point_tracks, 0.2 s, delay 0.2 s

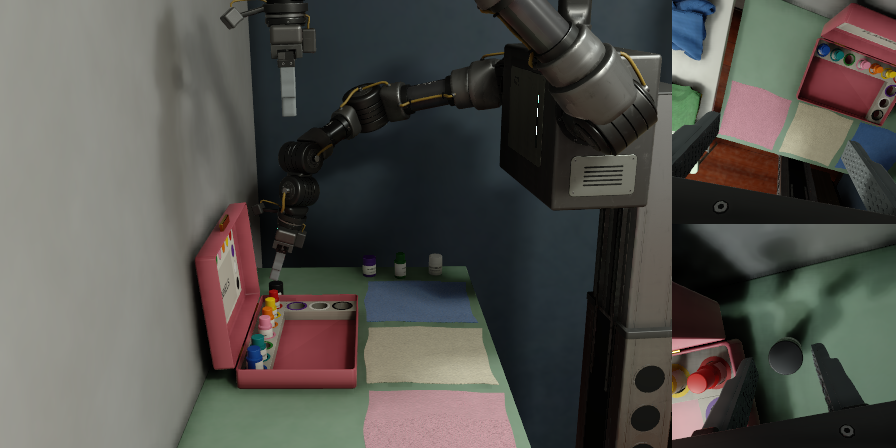R -145 113 1814, -28 91 29, 3 -29 96, 49. L -74 -192 1185, 2 96 30, -6 -29 95, 110. Camera 723, -2 -95 -30
0: (288.2, 224.3, 1.779)
1: (273.5, 274.7, 1.781)
2: (276.7, 264.7, 1.847)
10: (284.9, 23.4, 1.149)
11: (288.3, 96.4, 1.247)
12: (288.0, 107.8, 1.123)

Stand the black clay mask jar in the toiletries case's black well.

0: (288.9, 235.1, 1.788)
1: (274.1, 285.2, 1.789)
2: (277.3, 274.9, 1.856)
10: (284.8, 23.7, 1.149)
11: (288.2, 96.7, 1.246)
12: (287.9, 108.2, 1.122)
